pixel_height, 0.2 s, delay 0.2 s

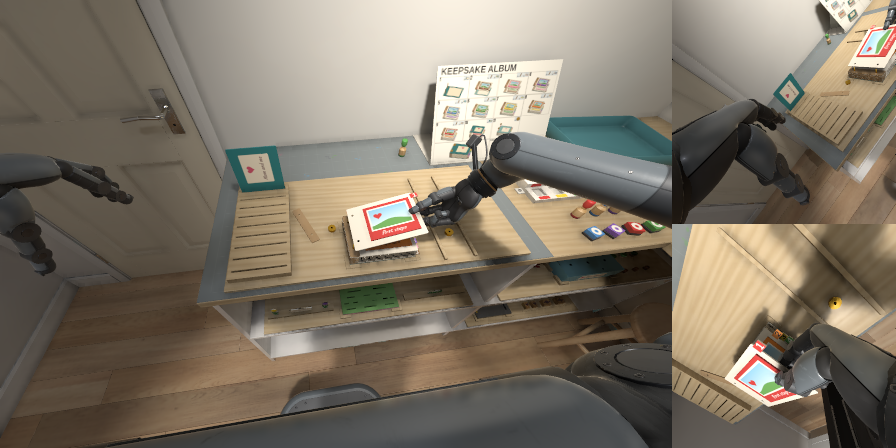R 191 456 394, -96 26 -13, 26 97 5, 0, tips 16 40 123, 24 55 124, 6 55 124, -14 43 56. L -336 264 203, -1 100 0, -21 0 -98, 96, tips 17 13 122, 29 -106 123, 6 -107 125, -18 -107 121. Base. Head -8 52. Camera 571, 0 79 62, 100 0 0

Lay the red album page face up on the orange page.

R410214105501500501501t504524489i499485493m500488493r500500500 L083225307t500500500i500500500m500500500r500500500 B500500500
